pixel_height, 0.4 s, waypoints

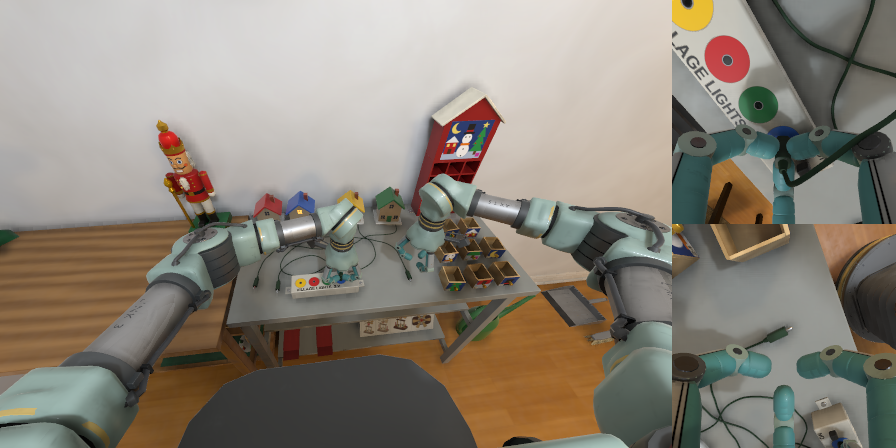R 233 545 419, 0 100 1, -77 0 -64, 24, tips 0 -20 133, 17 10 132, -17 10 133. L 14 594 396, 0 100 0, -11 0 99, 8, tips 0 11 131, 11 -7 132, -10 -6 131. Base. Camera 640, 0 69 73, 100 0 0

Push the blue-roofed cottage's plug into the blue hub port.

R411272035499504500500t500500500i499499500m500501500 L340277044499500500553t500532515i527485515m472484515 B500500500
